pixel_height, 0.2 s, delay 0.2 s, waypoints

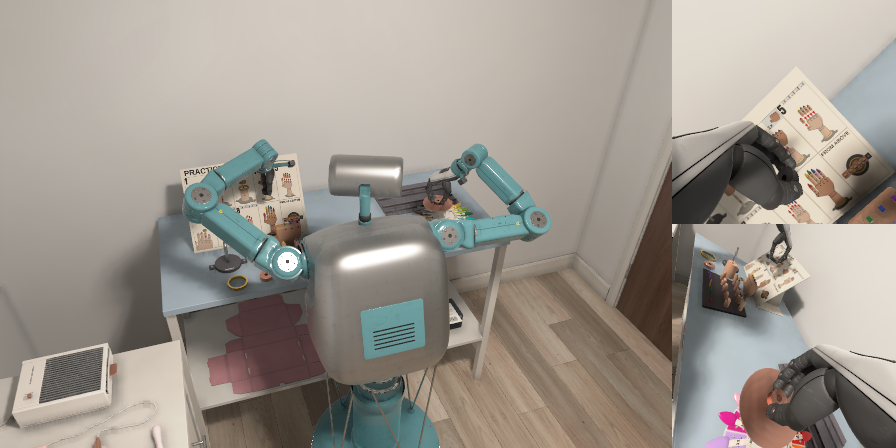R 336 1055 1616, 0 100 0, -83 0 56, 18, tips 15 30 124, 24 63 125, 6 64 125. L -257 1010 1635, -1 100 0, 27 0 -96, 21, tips 15 -27 124, 24 -59 126, 6 -67 125. Base. Camera 1221, -1 58 81, 100 2 0

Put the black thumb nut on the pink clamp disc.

R442197150501500500486t500508498i500497499m501494498 L268188211500502500486t501489498i499506498m500505498 B500499500
